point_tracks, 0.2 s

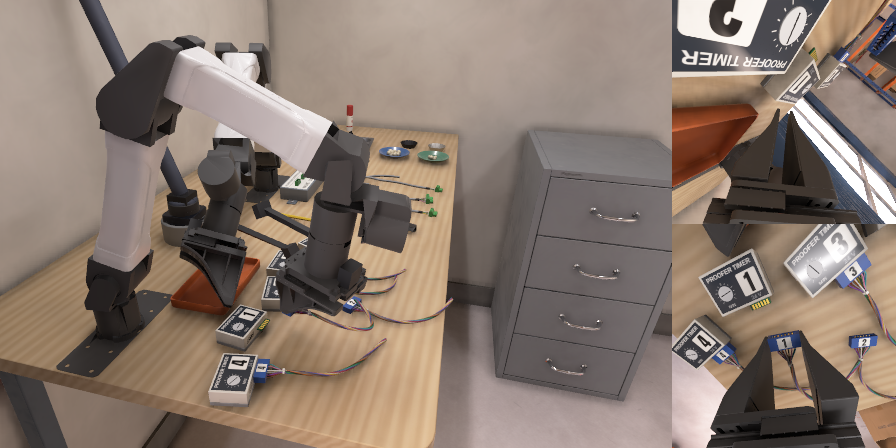R -66 115 689, -16 84 52, 54 -37 76, 34. L -169 119 725, -14 89 -44, 33 -38 -86, 11. Camera 478, 1 -89 -45
0: (300.8, 233.6, 0.626)
1: (279.8, 308.4, 0.669)
2: (301.9, 290.6, 0.710)
10: (245.5, 230.6, 0.778)
11: (229.7, 295.7, 0.711)
12: (227.2, 300.4, 0.738)

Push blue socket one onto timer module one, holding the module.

0: (289.1, 246.8, 0.627)
1: (270.7, 319.7, 0.671)
2: (286.9, 303.6, 0.707)
10: (245.5, 230.7, 0.778)
11: (229.7, 295.9, 0.711)
12: (227.1, 300.6, 0.738)
